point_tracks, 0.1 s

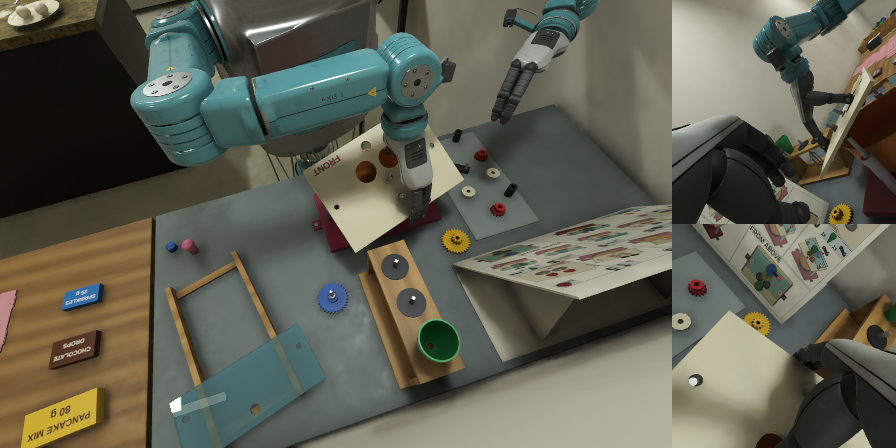R 122 -90 569, -9 6 99, 37 93 -2, 96, tips 16 -7 123, 24 127 113, 4 131 119. L 302 -203 549, -21 80 56, 52 -40 76, 27, tips 15 -26 124, 21 -68 125, 4 -68 125. Base. Camera 603, -8 -49 -87
0: (423.8, 158.5, 0.450)
1: (388.0, 147.2, 0.570)
2: (410.9, 204.0, 0.568)
3: (0.016, -0.007, 0.123)
4: (0.024, 0.127, 0.113)
5: (0.004, 0.131, 0.119)
10: (538.9, 36.2, 0.482)
11: (501.7, 110.3, 0.567)
12: (498.9, 113.3, 0.532)
13: (0.015, -0.026, 0.124)
14: (0.021, -0.068, 0.125)
15: (0.004, -0.068, 0.125)
base: (0.000, 0.000, 0.000)

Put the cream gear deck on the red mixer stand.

0: (423.9, 160.0, 0.452)
1: (387.8, 146.5, 0.570)
2: (410.3, 203.3, 0.572)
4: (0.024, 0.124, 0.115)
5: (0.005, 0.129, 0.119)
10: (538.8, 36.0, 0.482)
11: (501.7, 110.2, 0.567)
12: (498.9, 113.2, 0.531)
13: (0.015, -0.025, 0.124)
15: (0.003, -0.068, 0.125)
